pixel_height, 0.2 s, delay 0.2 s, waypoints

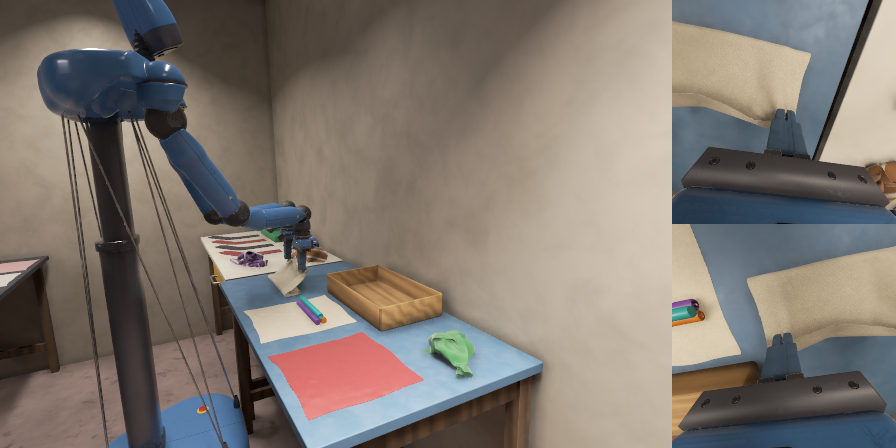R -162 441 1524, -6 100 -3, -41 0 91, 2. L -244 439 1709, -6 100 -3, -41 0 91, 2. Base. Camera 541, -1 17 99, 100 4 0

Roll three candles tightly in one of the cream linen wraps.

R303270081500500500501 L289259082503501493501 B499500500
